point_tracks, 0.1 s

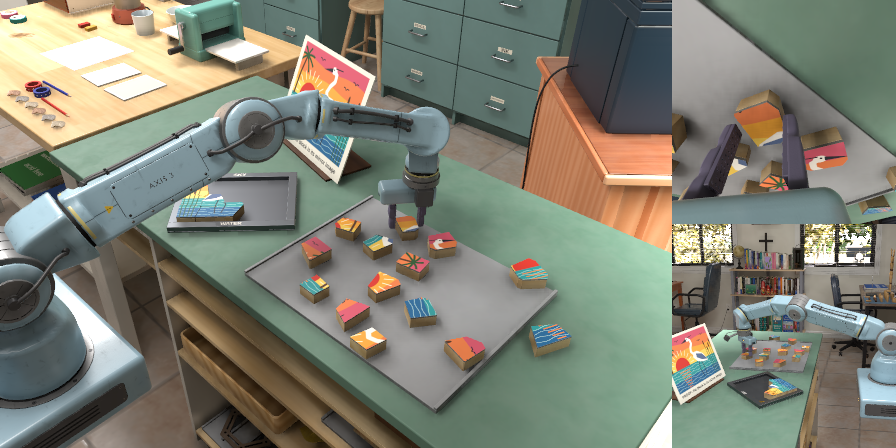R 160 -8 1223, 1 81 59, 99 -7 8, 44. Base. Camera 754, -1 -81 -59
0: (420.9, 166.2, 1.152)
1: (400.2, 219.9, 1.221)
2: (432.5, 217.6, 1.226)
base: (0.000, 0.000, 0.000)

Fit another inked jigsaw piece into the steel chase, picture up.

0: (420.8, 166.2, 1.152)
1: (403.4, 219.7, 1.221)
2: (429.1, 217.8, 1.226)
